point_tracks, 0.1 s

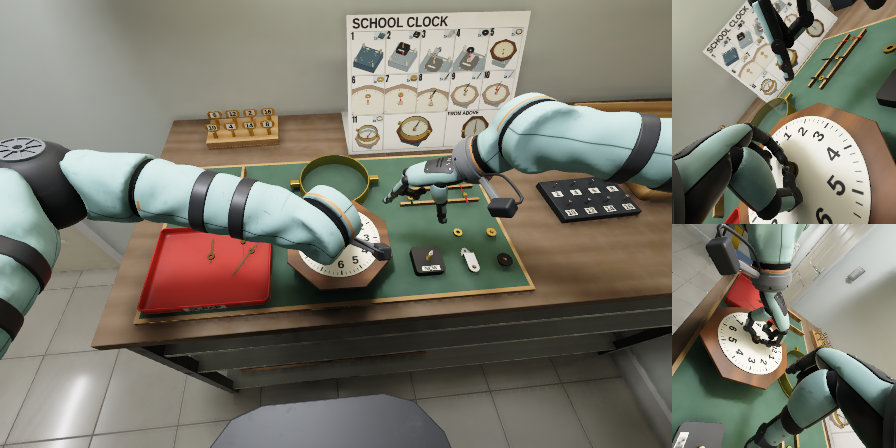R 131 -27 499, -2 58 81, -91 -35 23, 60, tips 13 -11 103, 13 87 105, 5 36 62. L 2 26 539, 0 58 81, -7 81 -58, 6, tips 14 -26 90, 16 -51 91, 5 -38 53. Base. Head -5 46. Camera 521, 1 -58 -81
0: (432.6, 152.2, 0.401)
1: (435.7, 215.3, 0.490)
2: (389.9, 199.3, 0.508)
3: (0.013, -0.011, 0.103)
4: (0.013, 0.087, 0.105)
5: (0.005, 0.036, 0.062)
10: (336.8, 193.7, 0.442)
11: (335.9, 243.4, 0.532)
12: (336.8, 231.3, 0.547)
13: (0.014, -0.026, 0.090)
14: (0.016, -0.051, 0.091)
15: (0.005, -0.038, 0.053)
base: (0.000, 0.000, 0.000)
head: (-0.086, 0.801)

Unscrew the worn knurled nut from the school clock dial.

0: (432.5, 152.0, 0.402)
1: (435.6, 215.2, 0.490)
2: (389.9, 199.2, 0.509)
3: (0.013, -0.010, 0.103)
4: (0.013, 0.089, 0.104)
10: (338.3, 194.3, 0.442)
11: (338.3, 241.7, 0.534)
12: (335.0, 232.9, 0.545)
13: (0.015, -0.032, 0.088)
14: (0.016, -0.045, 0.089)
15: (0.005, -0.037, 0.053)
